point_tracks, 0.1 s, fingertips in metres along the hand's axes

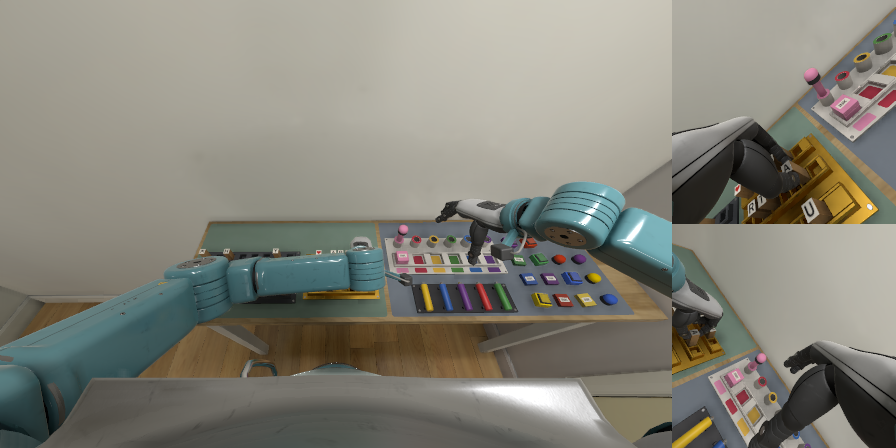R 272 31 508, 1 60 80, -29 -76 58, 96, tips 15 -12 123, 21 106 124, 4 106 125. L 67 113 616, 0 61 80, 1 80 -61, 4, tips 15 -33 124, 16 -59 125, 6 -45 63. Base. Head 0 53. Camera 624, 0 -61 -80
0: (482.7, 200.3, 0.412)
1: (471.7, 258.4, 0.474)
2: (440.6, 217.4, 0.541)
3 thumb: (0.015, -0.012, 0.123)
4 index: (0.021, 0.106, 0.124)
5 middle: (0.004, 0.106, 0.125)
10: (363.7, 240.2, 0.520)
11: (359.5, 267.9, 0.609)
12: (358.9, 260.1, 0.623)
13 thumb: (0.015, -0.033, 0.124)
14 index: (0.016, -0.059, 0.125)
15 middle: (0.006, -0.045, 0.063)
base: (0.000, 0.000, 0.000)
head: (0.001, 0.920)

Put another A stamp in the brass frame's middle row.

10: (363.3, 242.3, 0.528)
11: (359.2, 268.8, 0.617)
12: (358.7, 262.2, 0.629)
13 thumb: (0.017, -0.046, 0.120)
14 index: (0.018, -0.047, 0.121)
15 middle: (0.006, -0.045, 0.062)
